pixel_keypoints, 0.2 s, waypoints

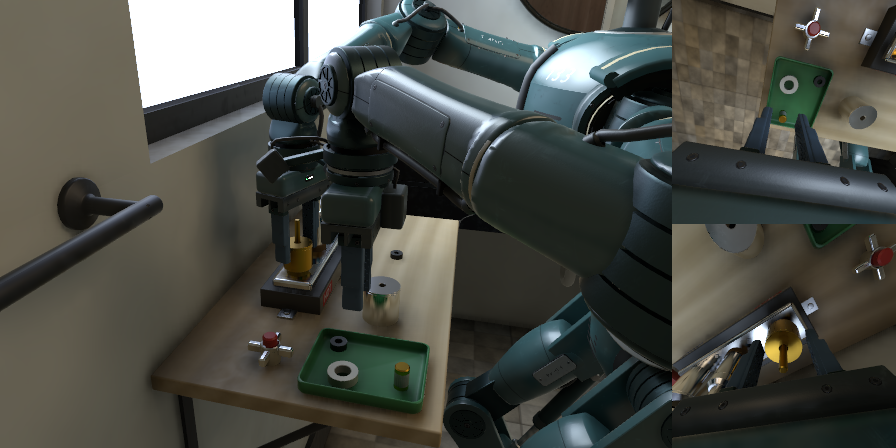R -56 32 721, -1 93 38, -55 31 -78, 54. L 22 67 523, -1 92 38, 25 -37 90, 30. Base. Camera 392, 1 -92 -38

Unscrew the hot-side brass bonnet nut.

R458411499475519499444545500 L523431500 B500500500
